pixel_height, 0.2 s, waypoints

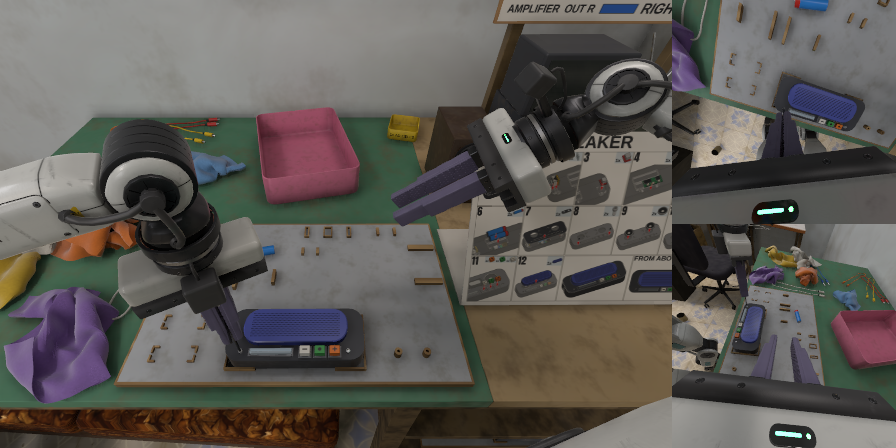R 96 311 344, -77 63 5, 4 -4 100, 26. L -141 406 206, 0 100 0, 89 0 45, 2. Base. Head -19 45. Camera 524, 0 71 71, 100 0 0

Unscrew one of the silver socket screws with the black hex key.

R402206213499500500500 L229329118500457500498 B500500500
